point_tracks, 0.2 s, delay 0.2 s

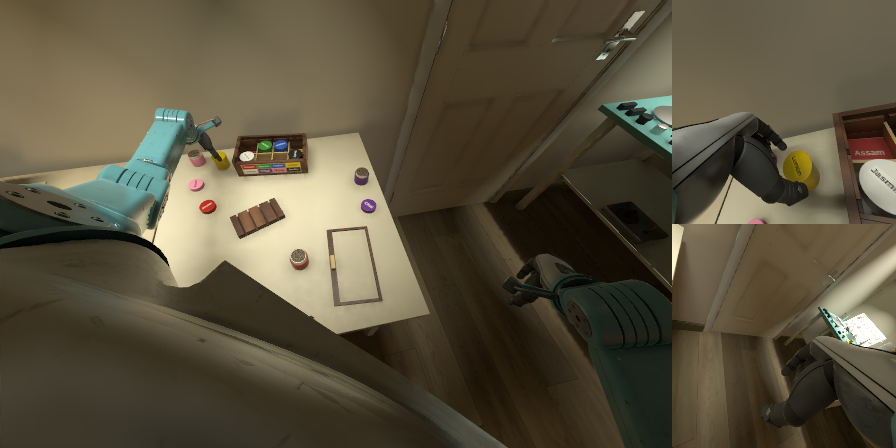R 371 129 485, 0 53 84, 61 -67 42, 33, tips 16 14 124, 15 79 125, 6 44 74. L -416 -246 812, 17 42 89, 61 67 -43, 37, tips 15 -11 124, 15 -82 126, 6 -44 74. Base. Head 31 57. Camera 620, 0 -54 -84
0: (564.6, 262.9, 0.384)
1: (513.1, 296.4, 0.474)
2: (520.4, 276.1, 0.496)
3: (0.016, 0.014, 0.124)
4: (0.015, 0.079, 0.125)
5: (0.006, 0.044, 0.074)
10: (187.6, 123.0, 0.705)
11: (216.4, 155.5, 0.800)
12: (209.9, 146.4, 0.824)
13: (0.015, -0.011, 0.124)
14: (0.015, -0.082, 0.126)
15: (0.006, -0.044, 0.074)
base: (0.000, 0.000, 0.000)
head: (0.549, 0.999)

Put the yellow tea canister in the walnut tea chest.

0: (564.4, 263.0, 0.384)
1: (513.0, 296.5, 0.474)
2: (520.3, 276.2, 0.496)
10: (186.9, 129.0, 0.715)
11: (218.0, 158.0, 0.812)
12: (210.4, 149.4, 0.836)
13: (0.016, -0.010, 0.124)
14: (0.015, -0.083, 0.125)
15: (0.006, -0.043, 0.074)
